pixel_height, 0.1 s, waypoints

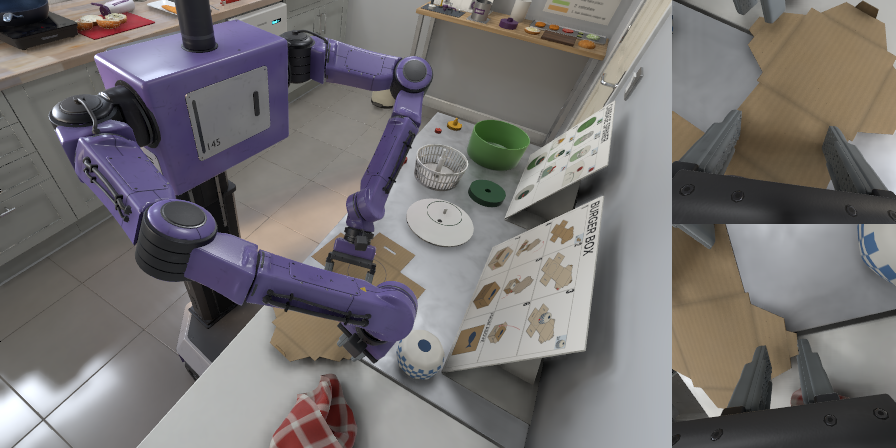R 85 705 348, -20 97 17, 73 26 -63, 29. L 75 727 493, -18 74 -65, -96 0 27, 85. Base. Camera 747, 6 71 70, 100 -8 0

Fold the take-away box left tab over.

R349348032499501500500 L343293017500499500501 B500500500
